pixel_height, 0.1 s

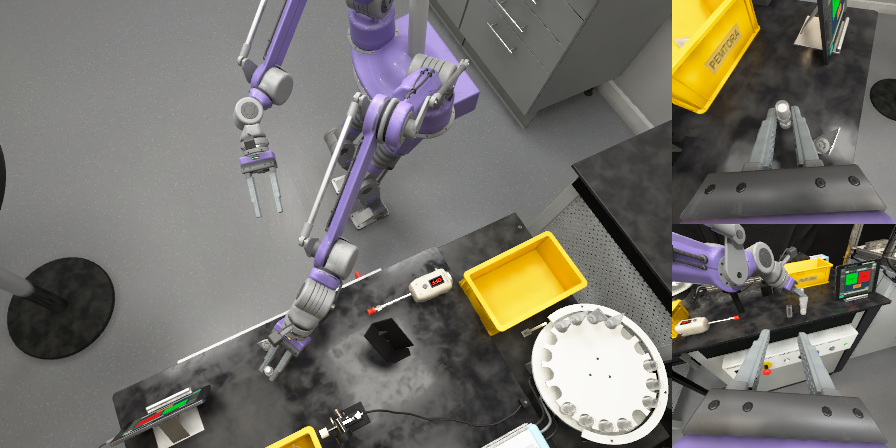R -149 1039 489, 22 37 -90, -97 18 -17, 42. L -141 1162 128, -46 69 -56, -77 0 64, 20. Camera 1208, 1 92 40, 100 -1 0

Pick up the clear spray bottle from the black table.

R268209169 L287362046500496499494
